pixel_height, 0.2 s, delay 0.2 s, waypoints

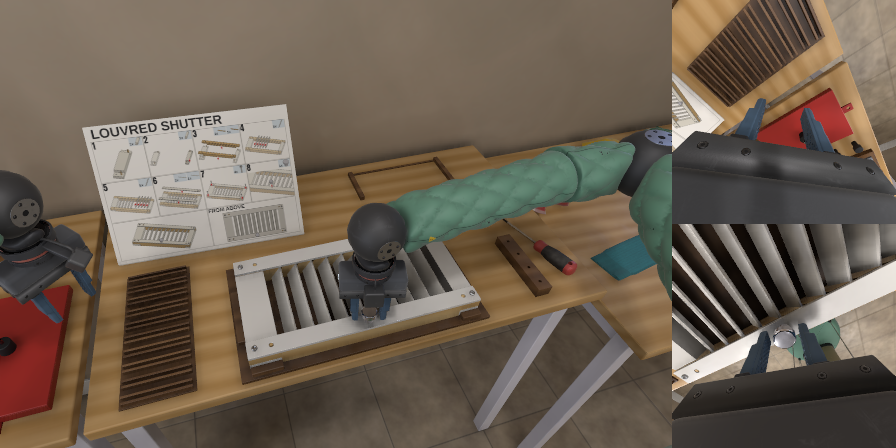R 64 662 446, 0 100 0, 100 0 3, 40. L -424 572 405, 0 100 0, -52 0 -85, 50. Base. Camera 736, 0 70 72, 100 -1 0

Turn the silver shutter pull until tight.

R368312072500398500500 L071301161501500500500 B500500500
